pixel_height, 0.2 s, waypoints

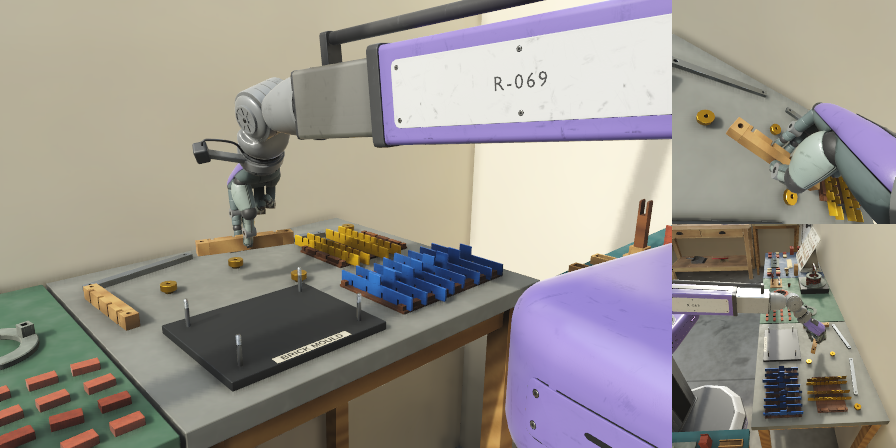R -143 258 855, 0 100 1, -35 -1 94, 16, tips 15 32 121, 24 62 123, 6 63 123, -8 29 64, -17 31 56. Base. Camera 337, 0 27 96, 100 1 0

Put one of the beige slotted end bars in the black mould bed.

R241240079500519500485t502512496i499493499m500495498r500500499l501500501
